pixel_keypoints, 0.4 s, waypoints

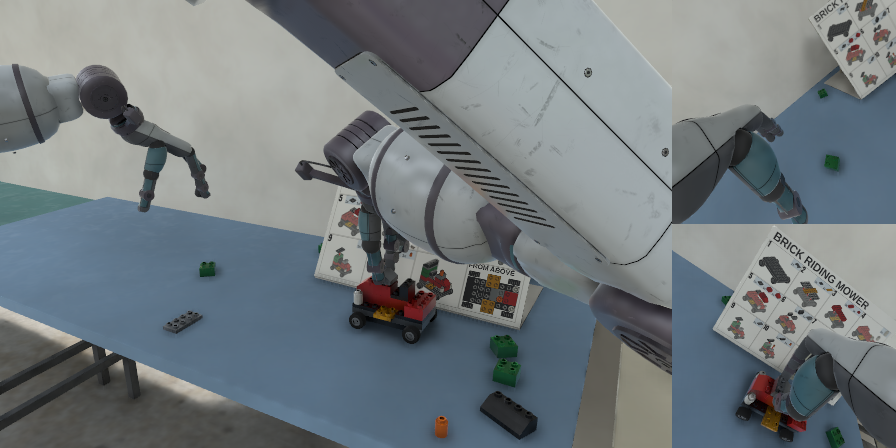R 83 74 867, 2 95 32, 51 -29 81, 12, tips 22 35 153, 23 81 155, 9 56 79. L -341 -58 1085, 0 95 32, -64 24 -73, 119, tips 21 14 152, 30 -130 154, 6 -130 154. Base. Camera 447, -1 -95 -31

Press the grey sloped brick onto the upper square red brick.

R548474503544578509550572497t503523493i503478493m500499501 L333374501t500500500 B500500500
